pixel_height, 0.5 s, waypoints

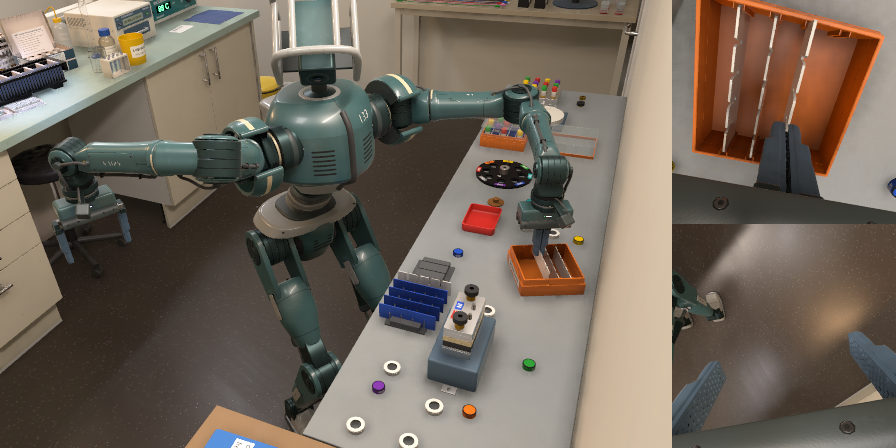R -533 723 1053, 0 100 0, -82 0 -57, 110. L 427 854 1157, 0 100 1, -100 0 2, 1. Base. Camera 915, -3 55 84, 100 5 0

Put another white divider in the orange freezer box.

R098245192 L537253048500500501499 B500500500
